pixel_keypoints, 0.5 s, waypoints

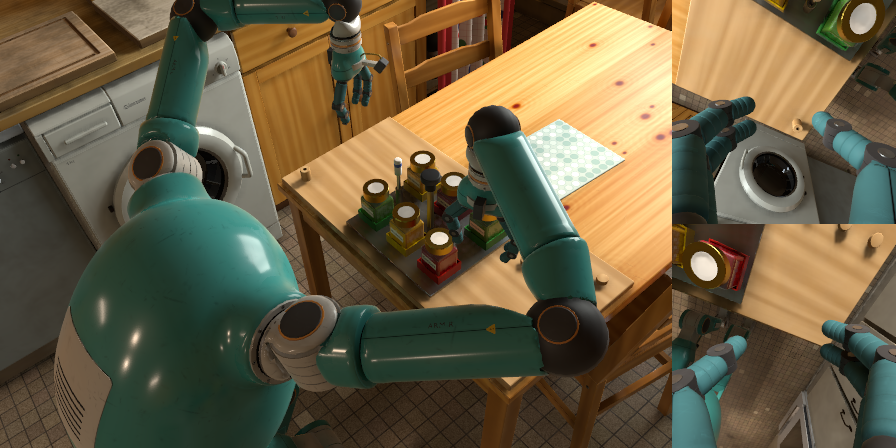R 243 31 1028, 11 68 72, 89 26 -38, 66, tips 0 -42 145, 12 41 147, -12 41 147. L 35 -243 1296, 10 68 73, -47 68 -56, 50, tips 0 34 146, 12 -33 147, -12 -33 147. Base. Camera 1747, -11 -68 -73

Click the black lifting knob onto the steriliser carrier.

done
